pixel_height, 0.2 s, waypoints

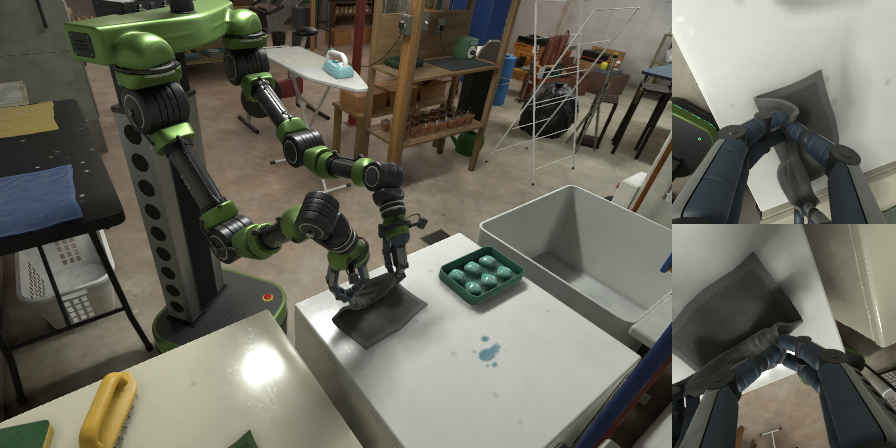R 53 666 669, -1 100 1, -98 0 -21, 0, tips 0 -12 145, 12 3 147, -12 3 146. L 182 670 758, 12 98 -17, 27 -20 -94, 0, tips 0 10 145, 12 -4 147, -12 -4 147. Camera 744, 3 58 82, 100 -5 0

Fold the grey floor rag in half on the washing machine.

R346294074500500500500t500521489i500482490m500484492 L399273070495500495500t500478489i500516492m500518491
